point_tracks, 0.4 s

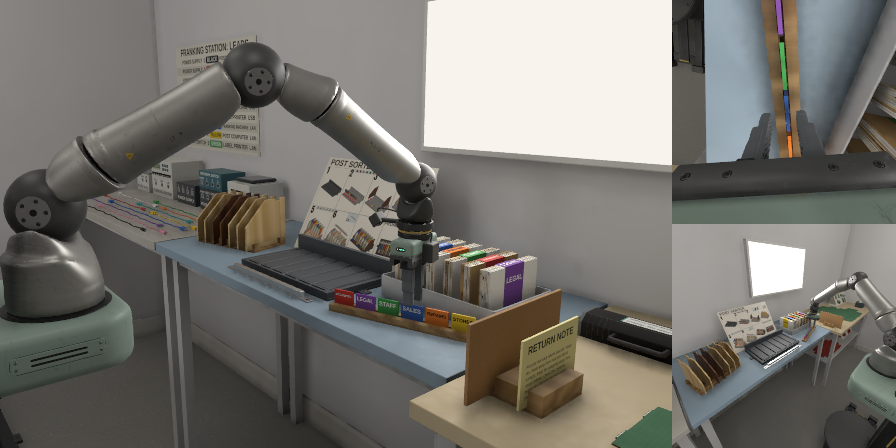R 149 141 1120, 0 98 21, 55 -17 82, 27. Base. Camera 1238, 0 -98 -21
0: (413.5, 235.6, 1.095)
1: (406.3, 299.0, 1.101)
2: (416.9, 292.3, 1.140)
base: (0.000, 0.000, 0.000)

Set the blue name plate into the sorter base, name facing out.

0: (412.7, 248.0, 1.104)
1: (405.7, 310.9, 1.110)
2: (416.3, 303.8, 1.148)
